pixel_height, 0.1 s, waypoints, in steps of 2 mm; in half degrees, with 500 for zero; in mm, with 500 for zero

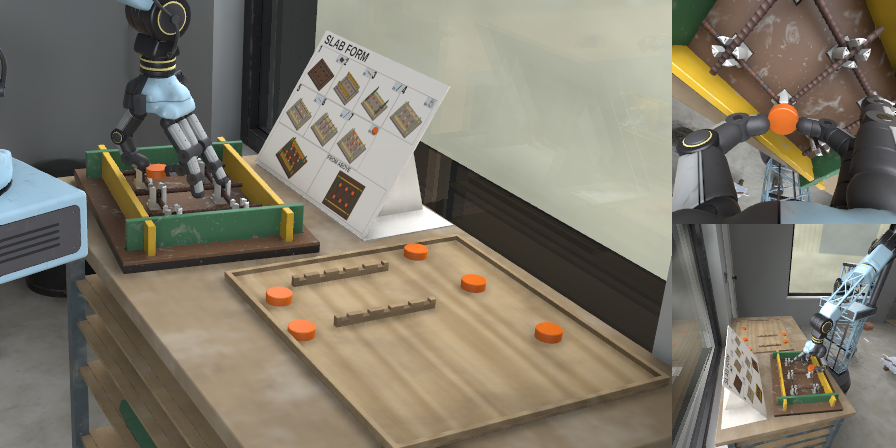R -267 670 1783, 0 100 1, 93 1 -37, 32, tips 0 -30 158, 30 108 170, 0 25 159, -30 94 176. Camera 1556, 2 39 92, 100 -6 0

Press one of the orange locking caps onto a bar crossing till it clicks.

R157172441500501501486t500522489i500500500m500467480r500500500
